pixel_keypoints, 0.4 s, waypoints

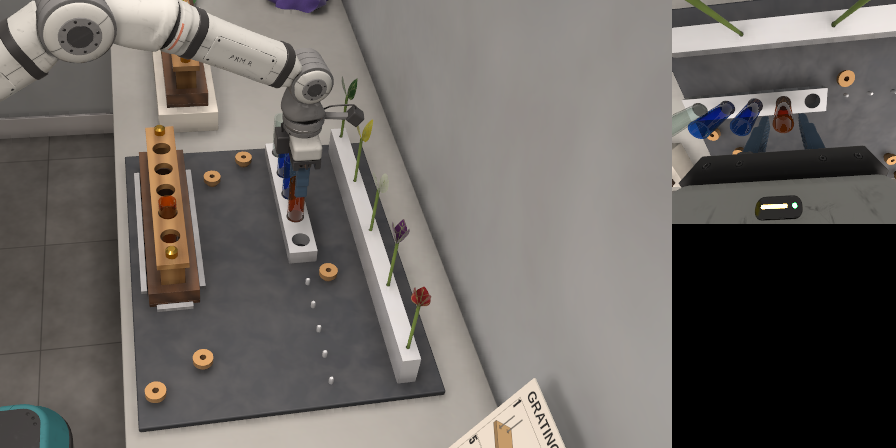R -66 -76 1525, -9 70 70, 20 71 -68, 41. Base. Camera 1154, 9 -70 -70

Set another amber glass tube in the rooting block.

R466362505
